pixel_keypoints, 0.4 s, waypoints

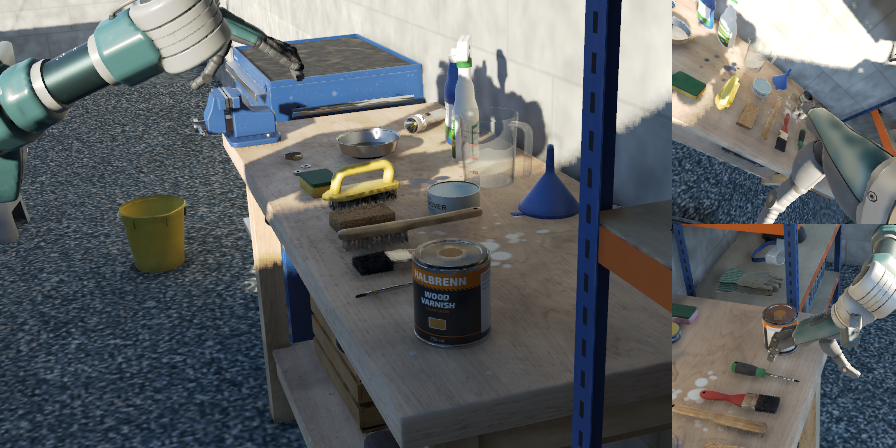R -145 -224 1477, 7 93 36, 98 -13 16, 96, tips 15 -36 106, 21 130 107, 4 130 109, -13 131 104, -30 123 86. Camera 597, -7 -93 -35

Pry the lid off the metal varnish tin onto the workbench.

R461222433430343440505334429t500500501i500500500m500499500r500500500l499501498
